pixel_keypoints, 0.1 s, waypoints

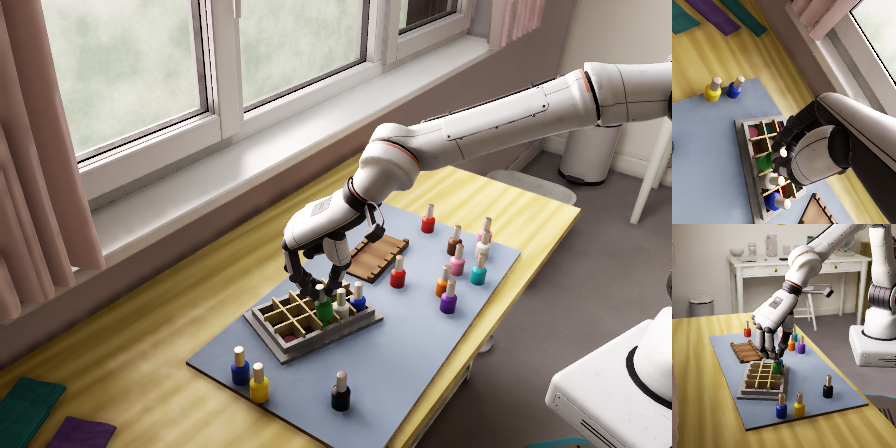R -25 112 1059, 10 79 61, -98 -5 21, 4, tips 21 53 176, 34 80 178, 9 78 178, -14 61 79, -31 59 72. Camera 782, 3 -84 -54

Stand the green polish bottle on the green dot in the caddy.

R477515502490594502479593501t502508498i498492498m500499500r500500499l501499500
